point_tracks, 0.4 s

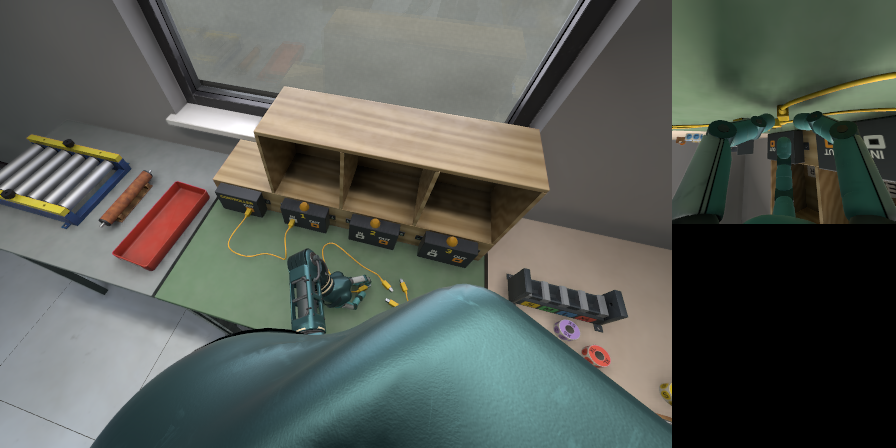R 78 194 851, 68 10 72, -3 -99 16, 27, tips 0 -22 152, 19 11 152, -19 11 153. Base. Head -43 57. Camera 854, 0 -54 -84
0: (333.6, 288.7, 0.765)
1: (360.7, 293.6, 0.848)
2: (360.1, 278.1, 0.855)
3: (0.000, -0.022, 0.152)
4: (0.019, 0.011, 0.152)
5: (-0.019, 0.011, 0.153)
base: (0.000, 0.000, 0.000)
head: (-0.757, 0.999)

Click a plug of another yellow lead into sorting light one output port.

0: (334.1, 288.8, 0.779)
1: (360.6, 293.0, 0.862)
2: (360.2, 281.0, 0.868)
3: (0.000, -0.018, 0.152)
4: (0.015, 0.009, 0.152)
5: (-0.014, 0.008, 0.153)
